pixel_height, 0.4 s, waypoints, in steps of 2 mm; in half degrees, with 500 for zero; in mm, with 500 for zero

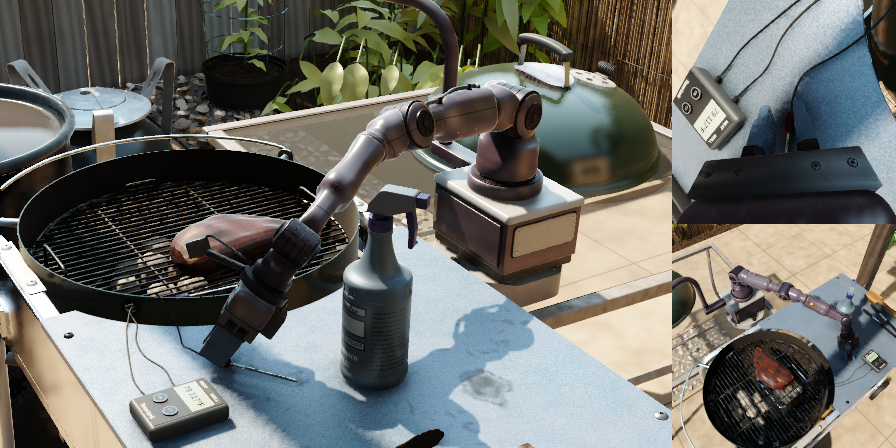R -137 788 1210, -57 82 -13, 6 19 98, 24. Camera 1641, 1 44 90, 100 -2 0

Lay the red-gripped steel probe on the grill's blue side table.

R228321446500500500540
